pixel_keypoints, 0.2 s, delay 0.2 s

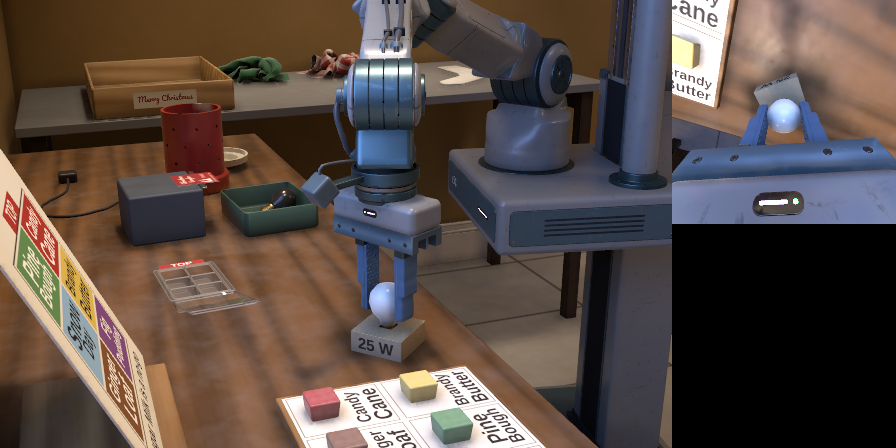R 55 84 909, 3 95 32, -70 -21 68, 38. Camera 421, -2 -95 -32

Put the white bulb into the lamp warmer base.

R547381483567556484530538483
